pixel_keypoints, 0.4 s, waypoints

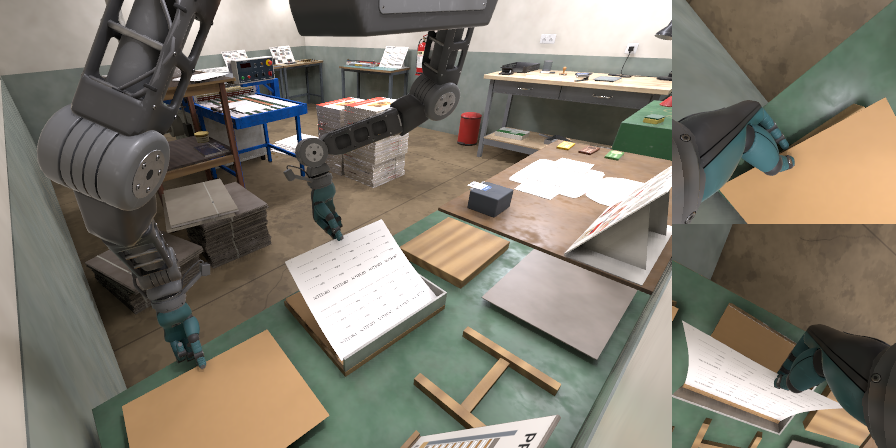R 5 33 872, 52 80 -29, -22 45 86, 0, tips 15 37 126, 17 51 125, 7 44 66, -10 42 59. L -286 295 724, 50 81 -29, 36 -50 -79, 5, tips 15 -32 124, 16 -61 125, 6 -44 74, -10 -40 66. Base. Camera 1465, -4 -86 -51

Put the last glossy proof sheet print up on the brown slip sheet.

R475498565498547563496552562t501511497i502493498m500500501r500499502 L344631500365704504365706497t500500500i500500500m500500501r500500500 B500500500
